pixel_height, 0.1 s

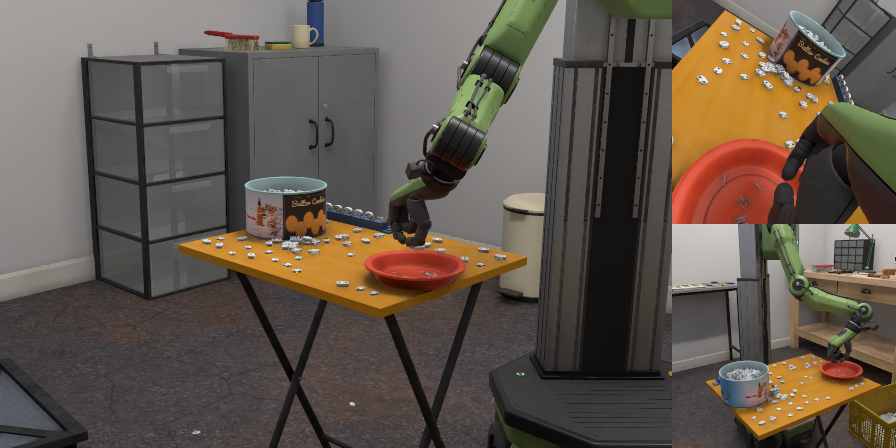R 123 390 1417, -2 100 3, -49 -4 87, 0, tips 18 37 106, 18 58 108, 6 43 74, -10 40 66. Base. Camera 444, 0 24 97, 100 -1 0

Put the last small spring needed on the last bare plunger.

R406254040500500501500t500500500i501500499m500500500r500500500 B500500500
